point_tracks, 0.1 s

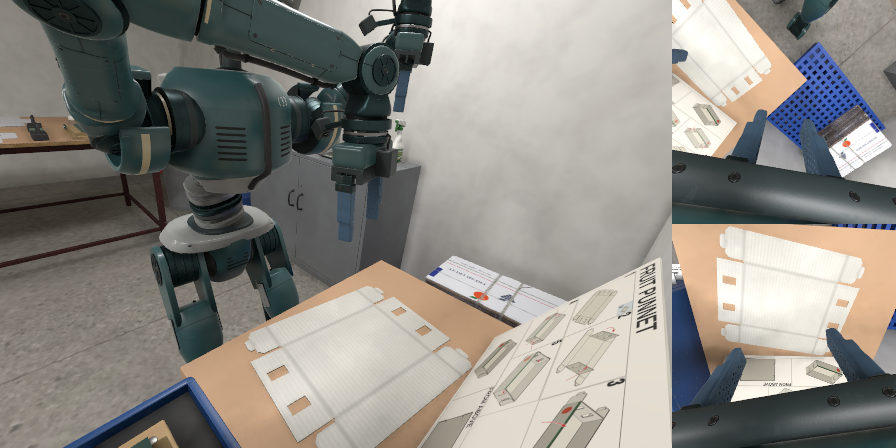R 38 -4 481, -2 92 38, 48 -33 82, 90. L 130 -243 636, -9 91 41, 20 -39 90, 38. Base. Camera 1274, 9 -91 -41
0: (364.1, 140.9, 0.435)
1: (343.3, 232.8, 0.436)
2: (372.8, 209.9, 0.526)
10: (409.3, 36.6, 0.587)
11: (398.4, 103.7, 0.662)
12: (398.1, 104.8, 0.610)
base: (0.000, 0.000, 0.000)

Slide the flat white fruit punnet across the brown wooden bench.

0: (373.7, 173.9, 0.467)
1: (359.3, 260.6, 0.466)
2: (380.1, 232.9, 0.559)
10: (412.1, 49.0, 0.596)
11: (399.7, 114.0, 0.660)
12: (402.4, 115.5, 0.629)
